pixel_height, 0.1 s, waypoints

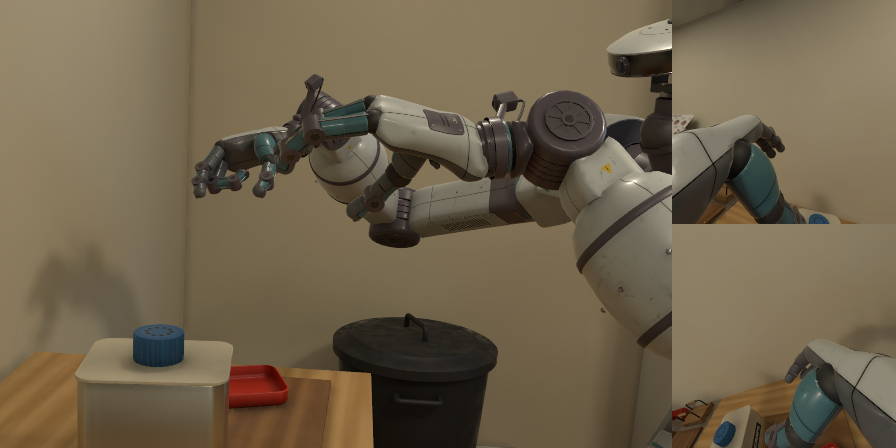R -154 196 1286, -11 49 -86, -98 10 18, 50, tips 22 10 153, 22 106 155, 9 55 93. L -3 122 904, -73 61 31, 66 54 51, 100, tips 21 2 153, 30 -118 154, 6 -118 154. Camera 528, 1 19 98, 100 -6 0

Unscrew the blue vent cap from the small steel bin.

R217207308501494503501t500500500i500500500m500500499 L297198381474525496501t499500500m500500500
